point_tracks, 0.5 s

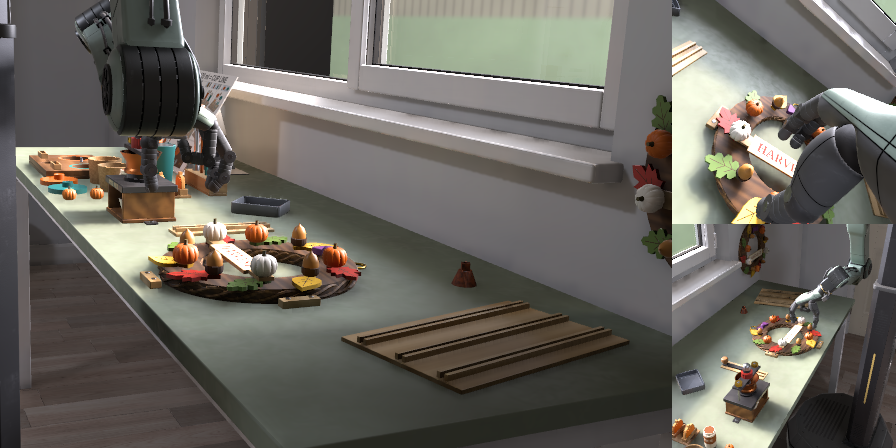R -242 -68 1423, -5 98 20, 92 -3 39, 78, tips 19 8 149, 31 105 150, 8 105 150, -13 49 80. Base. Camera 380, 5 -98 -20
0: (183.3, 103.3, 1.399)
1: (150.8, 180.0, 1.404)
2: (211.8, 179.4, 1.442)
3: (0.019, 0.008, 0.149)
4: (0.031, 0.105, 0.150)
5: (0.008, 0.105, 0.150)
6: (-0.013, 0.049, 0.080)
base: (0.000, 0.000, 0.000)

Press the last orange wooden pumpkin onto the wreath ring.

0: (180.6, 93.8, 1.492)
1: (153.5, 167.3, 1.483)
2: (204.0, 164.1, 1.550)
3: (0.019, 0.007, 0.149)
6: (-0.013, 0.049, 0.079)
